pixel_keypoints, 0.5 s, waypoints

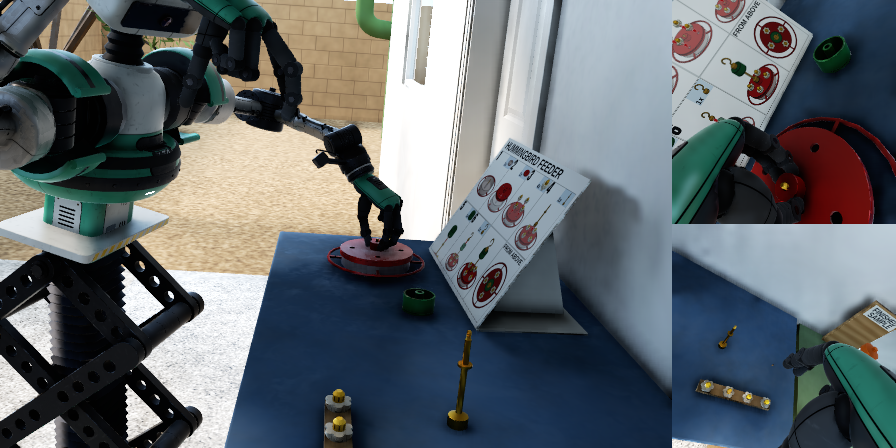R -104 -129 715, -7 96 28, 96 13 -24, 96, tips 15 -12 123, 23 106 124, 6 106 125, -10 40 66, -21 39 60. L 84 37 1383, -3 96 26, -81 -18 55, 19, tips 15 -28 124, 24 -61 125, 6 -63 125, -10 -43 56, -22 -42 51. Base. Camera 463, 7 -96 -27

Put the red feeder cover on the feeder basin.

R404142500t500500500i499500500m499500500r500500500l500500500 L542452504534535501544538506t502483495i499510497m500508497r500500500l501500500 B500500500
